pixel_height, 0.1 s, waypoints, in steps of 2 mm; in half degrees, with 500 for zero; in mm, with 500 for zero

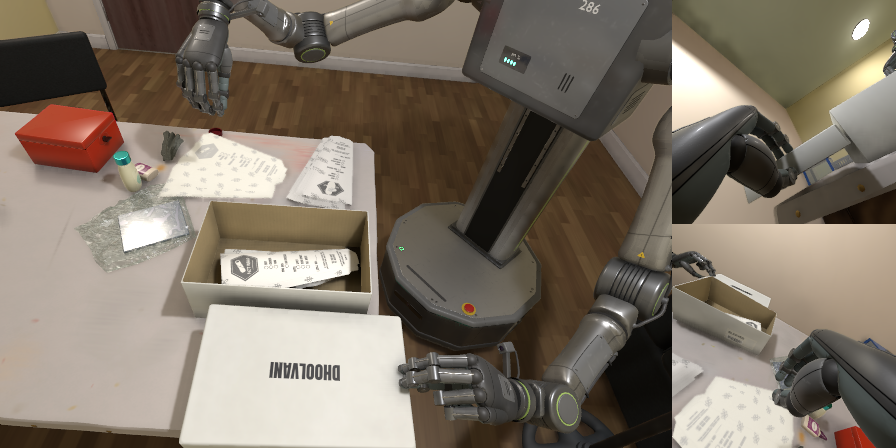R -221 452 742, 3 99 -15, -20 -14 -97, 12, tips 17 41 148, 25 70 149, 5 71 149, -15 71 145, -33 74 130. L 159 594 219, -96 27 3, 27 96 6, 21, tips 19 -36 148, 28 -75 149, 7 -75 149, -12 -51 67, -26 -50 60. Camera 1367, 5 74 67, 100 -7 0

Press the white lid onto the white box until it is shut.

R219104458501499500501t500500500i500500500m499500500r500501500l500500500 L410366412500500500485t502487497i499504499m500506498r500500500l501501501
